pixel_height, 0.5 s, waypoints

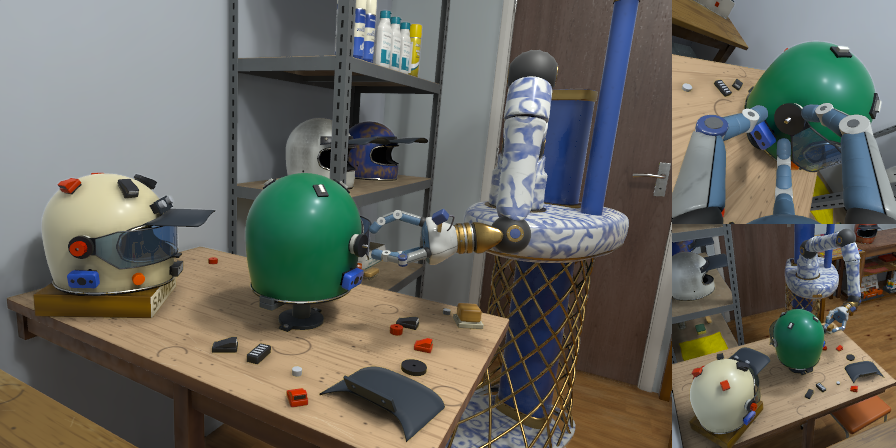R 94 229 886, -98 16 7, 2 -30 95, 46, tips 0 -30 147, 27 16 146, -27 15 146. Base. Camera 429, 1 21 98, 100 -5 0

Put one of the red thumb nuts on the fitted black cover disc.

R392246197549495469487t500505499i495497499m505497499 B500500500
